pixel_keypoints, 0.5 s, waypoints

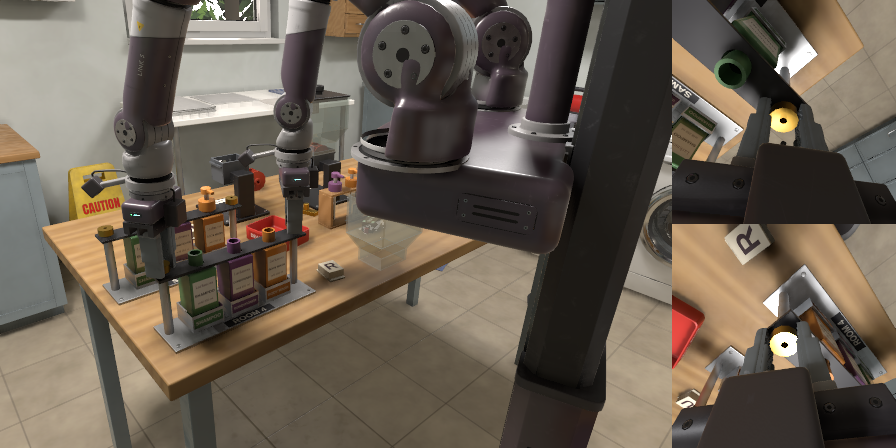R -84 0 945, -3 92 40, 19 40 -90, 27. L -284 66 776, -4 91 41, -18 39 -90, 27. Base. Camera 521, 3 -92 -40

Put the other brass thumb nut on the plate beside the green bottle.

R457412500456490506458507495 L317456499315573493334548505 B500500500
